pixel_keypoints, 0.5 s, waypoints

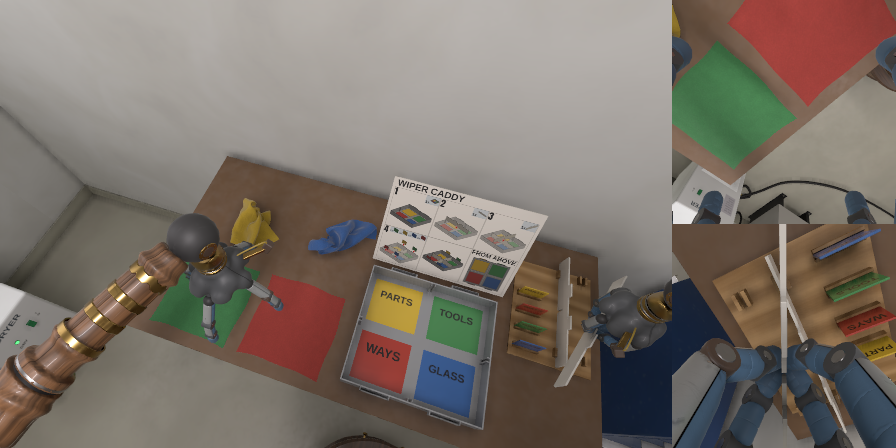R 670 268 918, 0 47 88, -4 -88 47, 3, tips 0 -12 177, 11 0 178, 1 11 178, -11 -1 177. L -238 158 839, -1 48 88, 95 27 -14, 195, tips 0 110 179, 110 0 179, 0 -110 179, -110 0 179. Base. Camera 1090, 0 -48 -88

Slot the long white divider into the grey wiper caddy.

R752672468721689473721681469t504528480i461483465m493463470r531514476 L385571500 B500500500
